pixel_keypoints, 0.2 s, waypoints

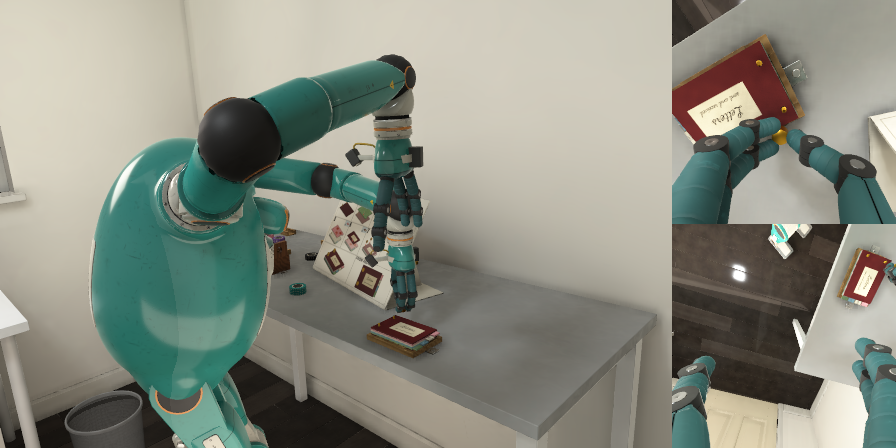R 98 8 837, 7 97 24, 46 -25 85, 126, tips 0 -75 146, 12 74 147, -12 74 147. L 153 185 1201, 6 97 25, -22 -23 95, 6, tips 0 11 145, 12 -11 146, -12 -12 146. Base. Camera 539, -6 -97 -24

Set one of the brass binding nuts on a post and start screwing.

R556396500i500500500m500500500 L563546500563616497566621503t500495498i500504499m500504499 B500500500
